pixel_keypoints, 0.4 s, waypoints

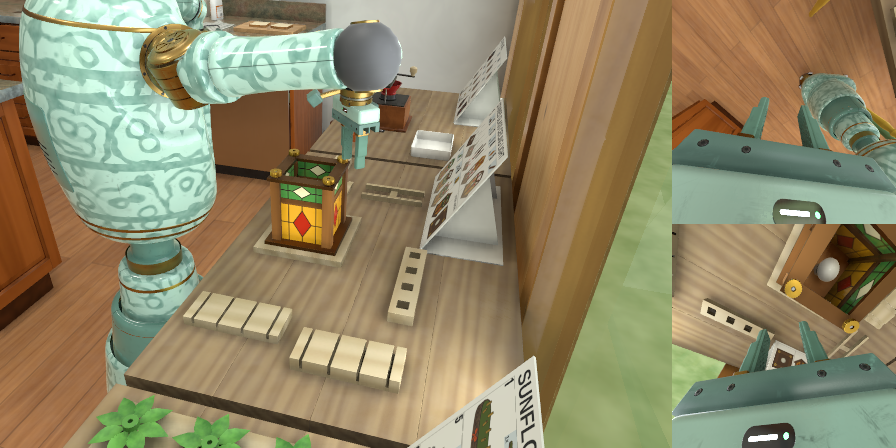R 36 -138 1063, -3 85 52, -48 -47 74, 42. L -405 -415 1508, -2 85 52, 43 48 -77, 42. Base. Camera 1468, 3 -86 -51

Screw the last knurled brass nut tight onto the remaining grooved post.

R526333445531431445514413448 L358227500366294500361286500 B500500500
